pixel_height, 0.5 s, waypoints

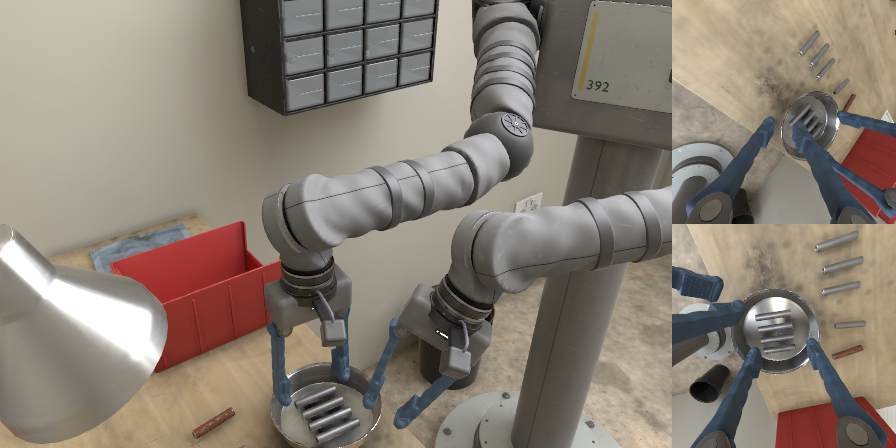R -36 568 550, 0 100 0, -88 0 -48, 70. L 63 565 502, -44 90 -5, -85 -39 35, 29. Camera 641, 0 51 86, 100 1 0

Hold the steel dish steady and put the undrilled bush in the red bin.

R311377073 L375419038501502500500
